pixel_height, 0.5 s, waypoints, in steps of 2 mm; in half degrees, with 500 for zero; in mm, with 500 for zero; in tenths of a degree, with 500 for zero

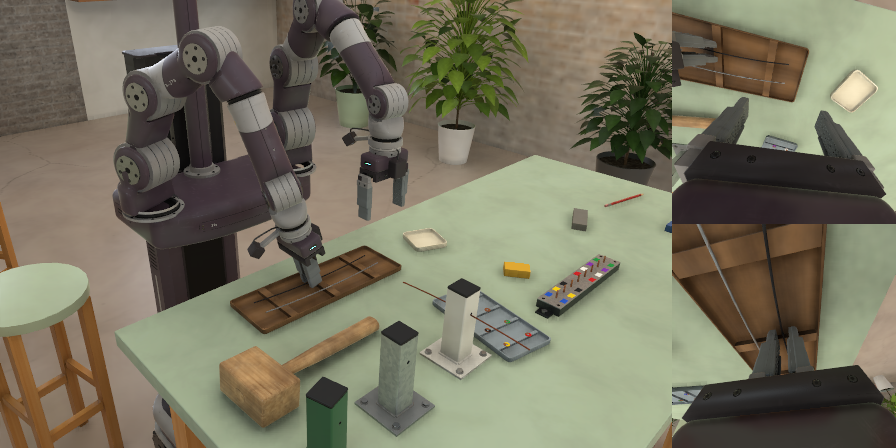R -48 627 1008, 22 96 19, -65 -1 76, 15. L 102 497 1085, 0 100 0, 74 0 67, 94. Base. Camera 1491, 0 45 90, 100 -1 0

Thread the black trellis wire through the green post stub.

R310277431500500500497 L381205497 B500500500
